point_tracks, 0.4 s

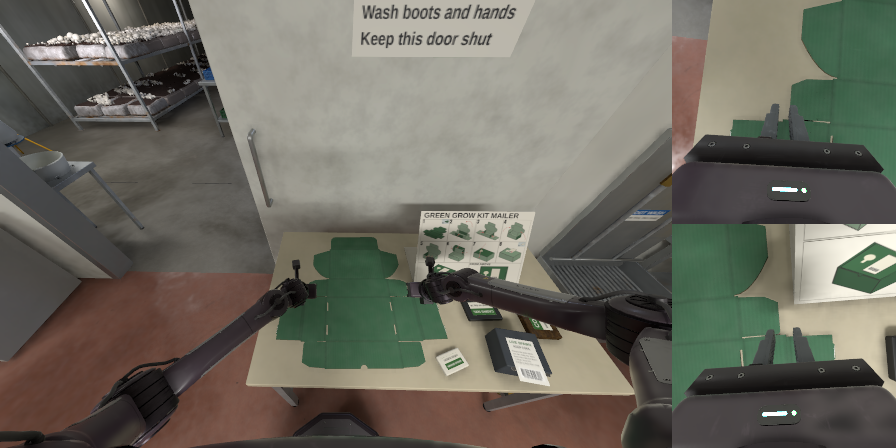R 294 245 828, 0 30 95, 100 0 0, 25. L -121 248 846, 0 24 97, 100 -1 1, 14. Base. Head 0 45. Camera 819, 0 -71 -71
0: (427.1, 288.6, 0.713)
1: (408.3, 289.2, 0.828)
2: (420.6, 289.2, 0.828)
10: (297.9, 290.5, 0.730)
11: (307.4, 288.7, 0.846)
12: (298.4, 288.8, 0.846)
base: (0.000, 0.000, 0.000)
head: (-0.002, 0.781)

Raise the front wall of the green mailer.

0: (427.6, 290.3, 0.732)
1: (412.1, 288.1, 0.849)
2: (417.3, 288.1, 0.849)
10: (297.9, 291.5, 0.730)
11: (305.6, 289.0, 0.847)
12: (300.2, 289.0, 0.847)
head: (-0.001, 0.782)
